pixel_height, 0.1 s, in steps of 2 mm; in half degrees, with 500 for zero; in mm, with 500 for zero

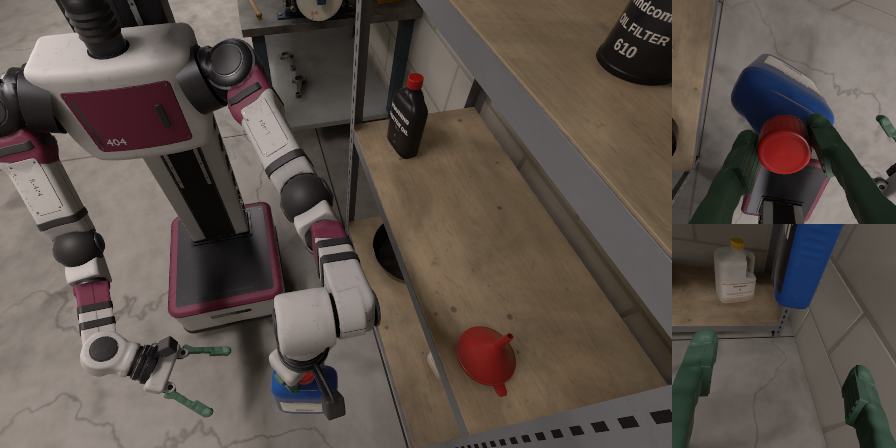R -237 769 148, 87 48 -13, -13 -3 -99, 100. L -48 605 131, -6 100 -4, -70 -7 -71, 38. Camera 1373, 0 82 57, 100 -1 0

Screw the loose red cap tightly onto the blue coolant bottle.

R215379302 L327362402500479499490
